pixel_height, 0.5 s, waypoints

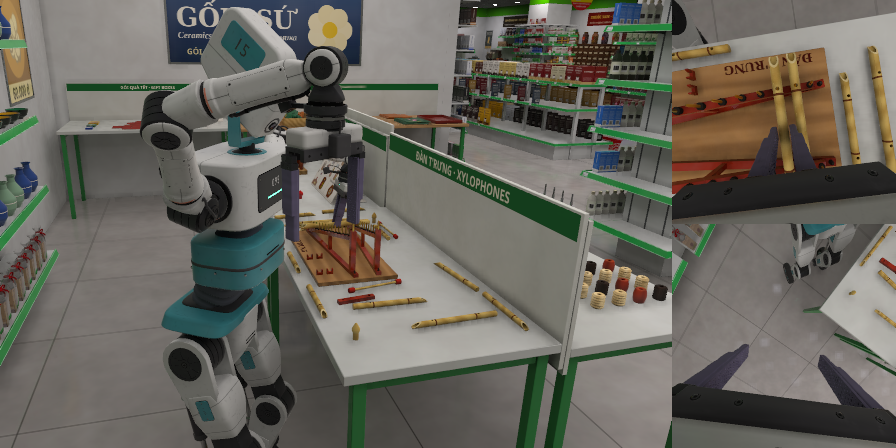R -14 292 878, 0 100 0, 73 0 69, 128. L 15 660 2009, -20 98 -6, -28 0 96, 22. Base. Camera 739, 1 31 95, 100 -2 0

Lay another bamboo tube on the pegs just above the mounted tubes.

L338203160500500499509 B500500500
